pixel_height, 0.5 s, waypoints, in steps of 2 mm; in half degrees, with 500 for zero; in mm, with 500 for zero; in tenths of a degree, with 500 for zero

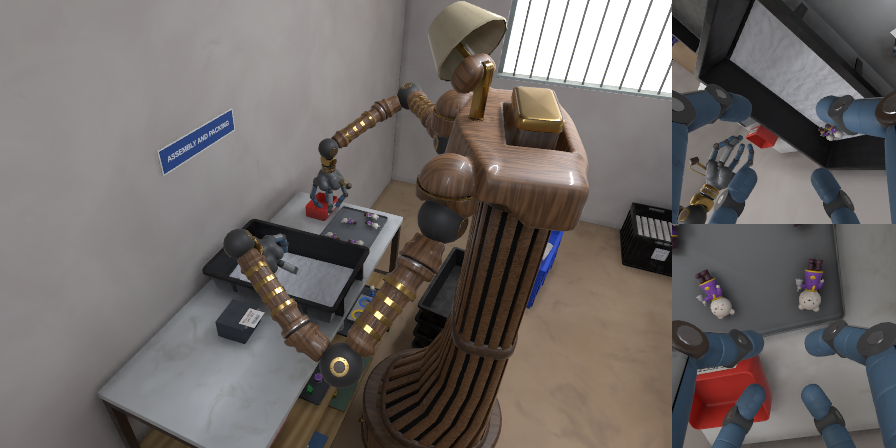R -29 1111 1716, 0 100 6, -99 1 -11, 55, tips 0 -37 179, 38 0 179, 0 37 179, -38 0 179. L -189 971 1142, 25 76 60, -38 65 -66, 81, tips 0 51 179, 51 0 179, 0 -50 179, -51 0 179. Base. Camera 2067, 0 58 82, 100 0 0

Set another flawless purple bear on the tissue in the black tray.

R349211439493453499501t500500500i500500500m499500500r500500500 L277263548500500500501t500500500i500500500m500500500r499500500 B500500500
